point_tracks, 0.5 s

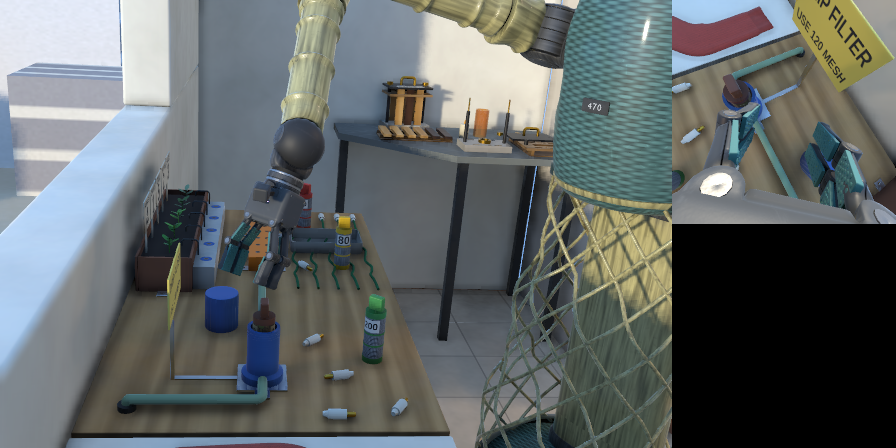R -145 79 1224, -36 93 -9, -78 -25 57, 70. Camera 633, 6 -94 -33
0: (274.6, 203.5, 1.235)
1: (268.1, 277.9, 1.198)
2: (229.5, 262.7, 1.249)

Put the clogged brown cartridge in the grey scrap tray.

0: (313.8, 212.3, 1.184)
1: (297.0, 283.4, 1.123)
2: (255.5, 266.7, 1.175)
